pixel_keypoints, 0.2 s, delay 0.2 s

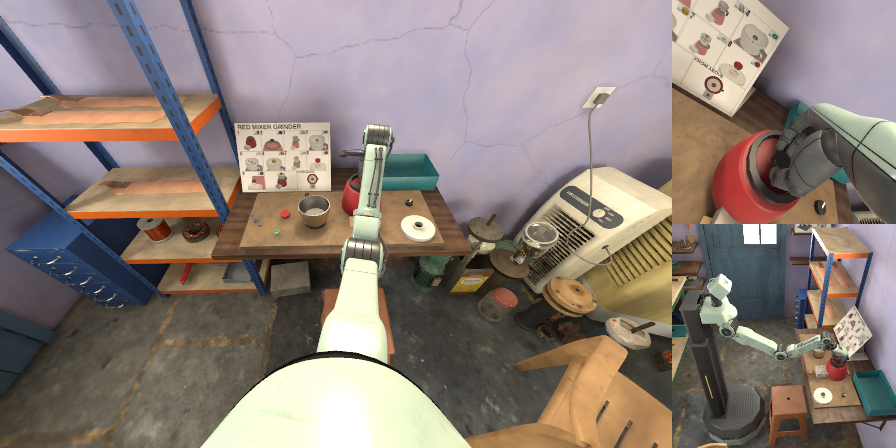R 109 -174 883, 1 69 72, 7 -72 69, 29, tips 21 32 148, 30 80 149, 8 80 149, -13 48 76. Base. Head 0 46. Camera 665, 0 -70 -72

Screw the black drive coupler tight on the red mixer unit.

R530391500531438498522427501t498494502i501504501m500504501r500500503 B500500500 E499500
